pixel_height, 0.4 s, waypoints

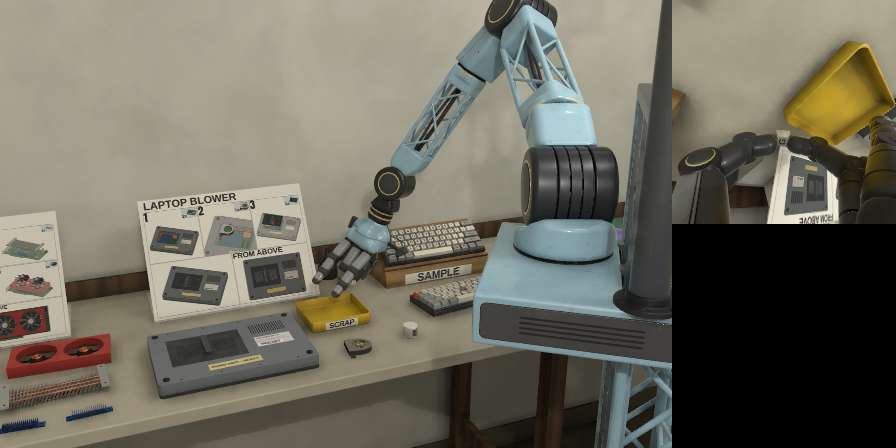R 20 687 1644, -40 91 1, -51 -21 -83, 11, tips 0 -20 157, 30 113 166, 0 14 160, -30 113 166. Base. Camera 744, -1 31 95, 100 2 0

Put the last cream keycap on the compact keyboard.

R384273088542474521489t500502499i500500499m500498499r500500500 B500500500
